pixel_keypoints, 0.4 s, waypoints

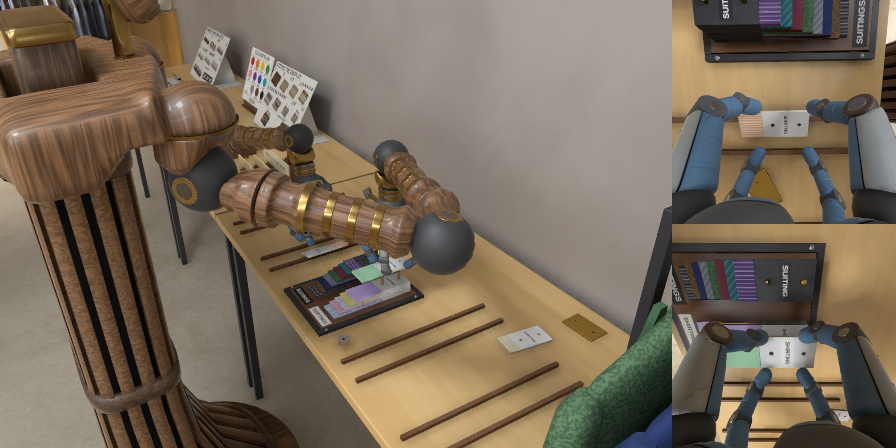R 139 92 1492, 4 87 49, 95 11 -28, 68, tips 0 -43 178, 44 -3 178, -3 44 178, -44 3 178. L -53 30 1702, 18 96 23, -33 28 -90, 92, tips 0 56 179, 56 0 179, 0 -56 179, -56 0 179. Base. Camera 928, -4 -87 -49

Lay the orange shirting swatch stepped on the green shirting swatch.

R553494502538552500566558503t500504499i493503498m503493498r507497498 L473464508475532510488516505t500495499i492500498m500507498r508500498 B500500500
